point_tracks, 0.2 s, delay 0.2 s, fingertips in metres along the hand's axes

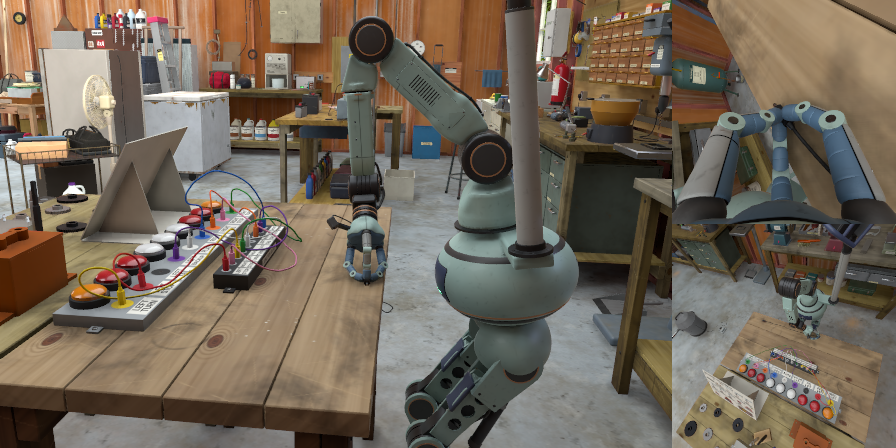R 67 118 1260, -1 82 -58, -1 58 82, 4, tips 0 -10 144, 10 0 143, -10 -1 143. Base. Camera 464, 1 -96 -27
0: (364.4, 231.5, 1.330)
1: (365.8, 273.5, 1.251)
2: (365.2, 278.9, 1.270)
3 thumb: (0.000, -0.010, 0.144)
4 index: (0.010, 0.000, 0.143)
5 middle: (-0.010, -0.001, 0.143)
base: (0.000, 0.000, 0.000)

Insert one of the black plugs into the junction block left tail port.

0: (361.2, 225.7, 1.327)
1: (364.0, 266.2, 1.242)
2: (362.5, 275.6, 1.278)
3 thumb: (0.000, 0.012, 0.129)
4 index: (-0.020, -0.012, 0.120)
5 middle: (0.020, -0.012, 0.119)
